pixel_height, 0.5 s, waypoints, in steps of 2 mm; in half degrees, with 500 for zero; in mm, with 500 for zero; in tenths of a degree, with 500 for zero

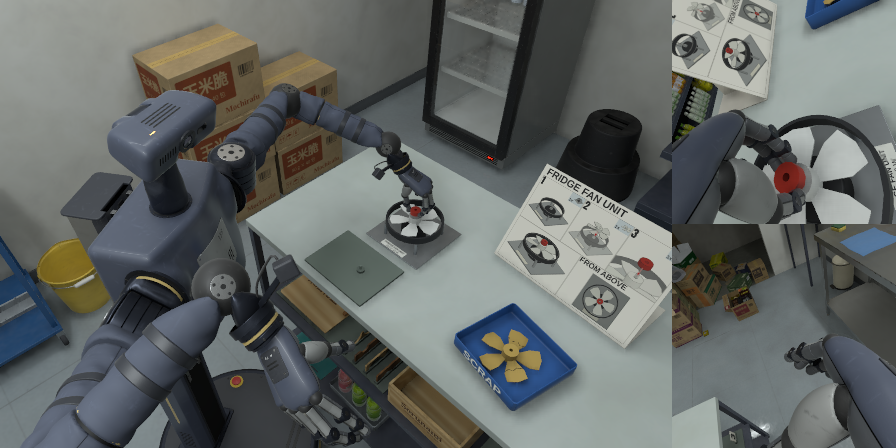R -1 642 353, 73 66 18, 10 16 -98, 96, tips 15 -12 123, 21 106 124, 4 106 125, -13 107 122, -28 104 102. L 199 1055 1152, 0 100 1, -87 -1 49, 23, tips 17 -27 125, 24 -65 125, 6 -65 126, -10 -42 56, -22 -42 51. Base. Camera 1961, -3 69 72, 100 4 0

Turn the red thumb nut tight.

R352386660 L415208453500590500485t497486496i499507498m500508497r500500500l501501501 B500500500
